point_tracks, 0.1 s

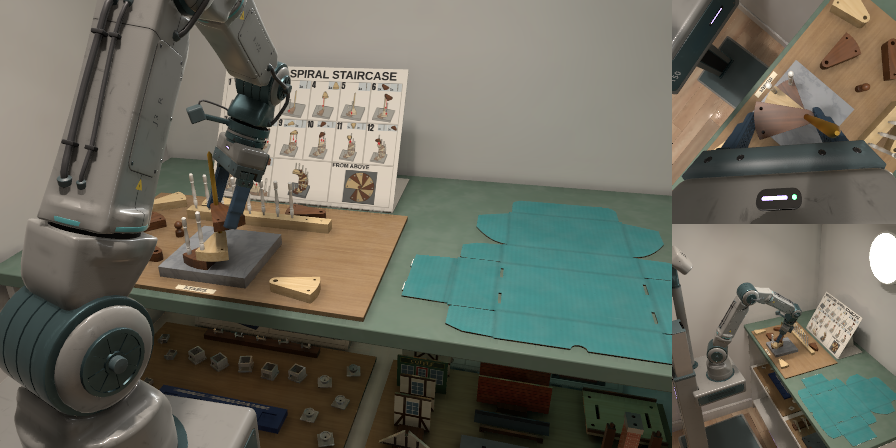R -188 -21 957, -33 92 23, -47 -37 80, 81. Camera 511, -3 -90 -44
0: (242.8, 141.6, 0.929)
1: (231.9, 221.3, 0.917)
2: (212.8, 200.1, 0.997)

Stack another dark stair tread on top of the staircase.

0: (244.3, 157.3, 0.941)
1: (232.5, 235.0, 0.933)
2: (215.3, 214.9, 1.005)
